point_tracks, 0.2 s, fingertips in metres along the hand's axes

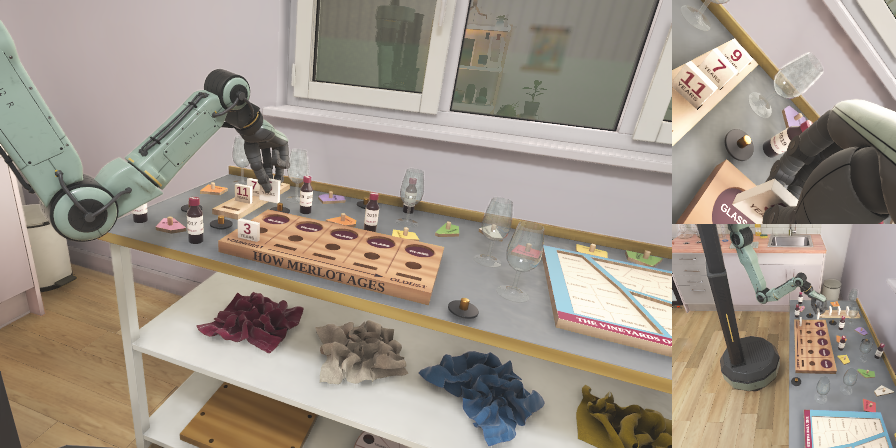R -161 -99 1027, 13 92 36, 34 -38 86, 6, tips 20 42 148, 31 67 150, 8 68 150, -14 52 68. Base. Camera 436, 8 -92 -38
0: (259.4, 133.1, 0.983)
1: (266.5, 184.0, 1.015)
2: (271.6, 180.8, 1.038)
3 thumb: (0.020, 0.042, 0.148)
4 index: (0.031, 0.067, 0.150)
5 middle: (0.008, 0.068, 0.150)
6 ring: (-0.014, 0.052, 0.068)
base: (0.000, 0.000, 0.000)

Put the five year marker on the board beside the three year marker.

0: (264.5, 140.1, 0.941)
1: (272.1, 192.7, 0.975)
2: (276.1, 190.0, 0.992)
3 thumb: (0.022, 0.064, 0.140)
4 index: (0.029, 0.056, 0.145)
5 middle: (0.007, 0.058, 0.145)
